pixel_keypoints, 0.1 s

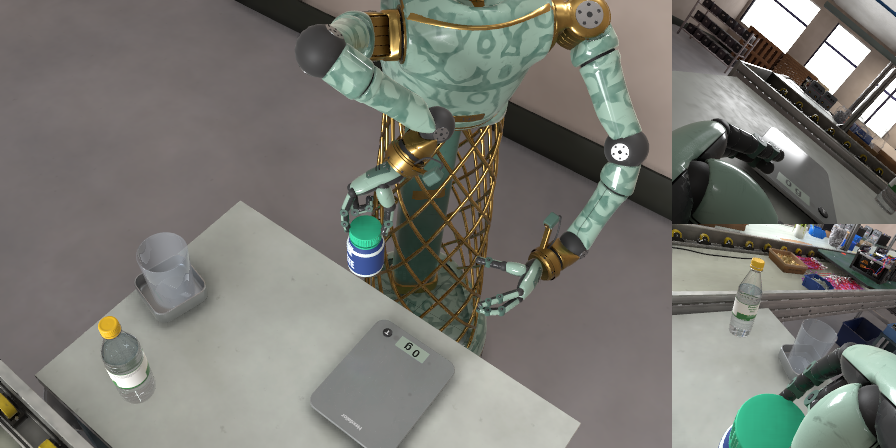R 49 5 1184, -3 89 46, -99 -7 9, 30, tips 14 11 104, 13 69 105, 5 38 52. L 265 107 1329, -99 -1 11, 7 -79 61, 81, tips 13 11 103, 17 -89 104, 3 -89 105. Camera 1182, -1 -63 -78

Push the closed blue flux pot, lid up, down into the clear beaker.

R498403499505507500485504498t500517497i501482498m500500500 L718589499649553499653623499t500500500i500500500m500500500
